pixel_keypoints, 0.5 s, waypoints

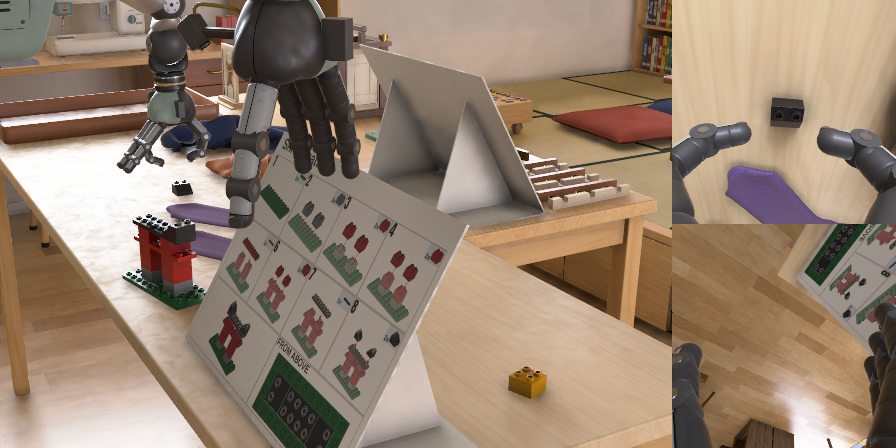R -39 -35 789, 2 95 32, 42 -30 86, 126, tips 0 -75 145, 23 74 147, 0 74 147, -23 74 147. L -313 -117 1897, 2 95 32, 87 -17 47, 45, tips 0 33 128, 23 -101 131, 0 -31 131, -23 -102 129. Base. Camera 1336, -1 -95 -32

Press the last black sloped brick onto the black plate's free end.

R445211500406472500489401500 L340339499358425499329432500t500498501i500498498m500501500r500500500 B500500500
